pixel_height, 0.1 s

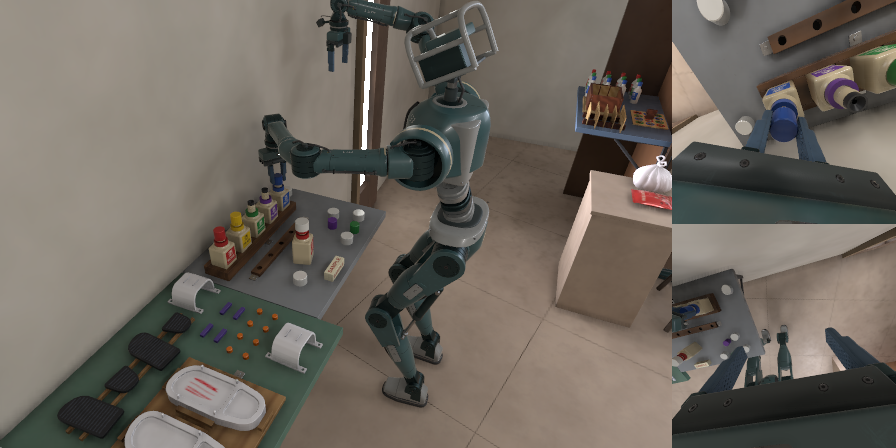R 13 522 1763, 0 100 0, 42 0 91, 110. L -201 836 1449, 1 100 -1, -85 0 -53, 33. Base. Camera 985, 1 58 81, 100 -1 0

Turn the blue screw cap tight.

R337063463 L277178149501557500467 B500500500
